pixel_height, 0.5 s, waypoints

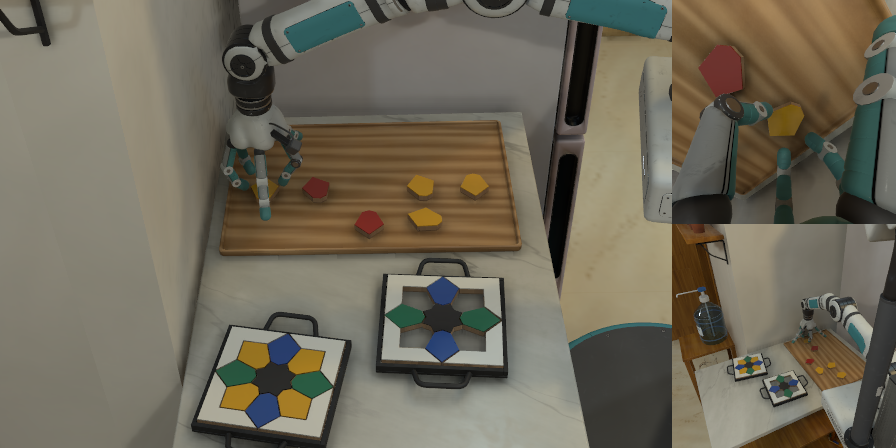R -174 1091 1342, 0 100 0, -98 1 21, 53, tips 0 -34 146, 113 -36 130, 20 28 147, -21 28 146, -110 -36 132. Base. Camera 1138, -3 67 74, 100 4 0

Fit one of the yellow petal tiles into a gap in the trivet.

R263186023500500500499t500500500i500500500m500500500r501499500l497499497 B500500500
